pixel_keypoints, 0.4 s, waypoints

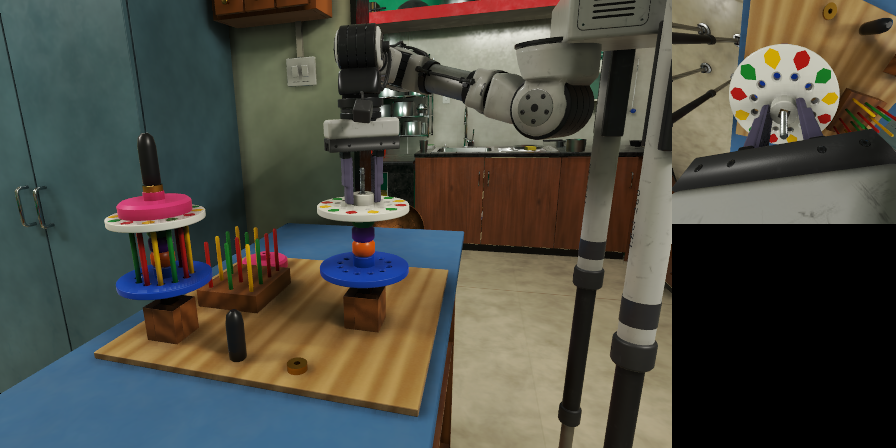R 43 -47 703, 4 97 25, -98 9 -19, 34. Base. Camera 1172, -4 -97 -25

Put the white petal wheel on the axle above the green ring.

R524344501547454503502460497
